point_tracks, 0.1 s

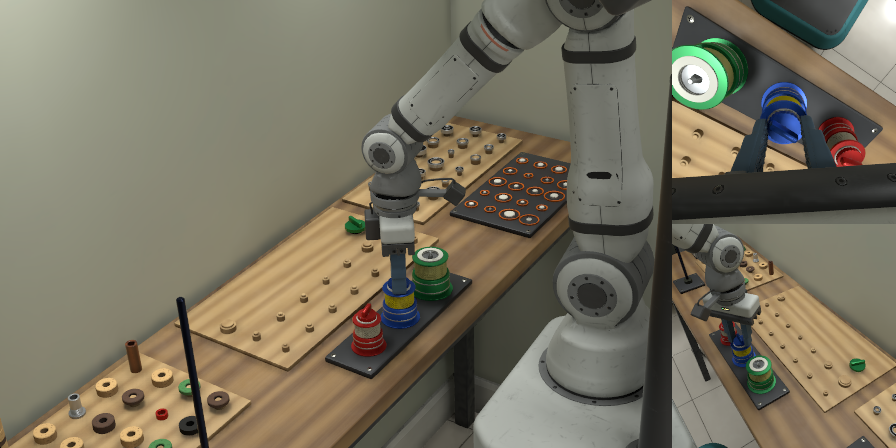R 93 81 1672, 6 86 51, 1 51 -86, 32. Camera 994, -7 -86 -50
0: (394.4, 207.3, 1.611)
1: (396.6, 267.7, 1.694)
2: (398.4, 286.7, 1.650)

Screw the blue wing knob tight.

0: (394.4, 206.9, 1.611)
1: (400.3, 268.1, 1.691)
2: (394.5, 285.3, 1.652)
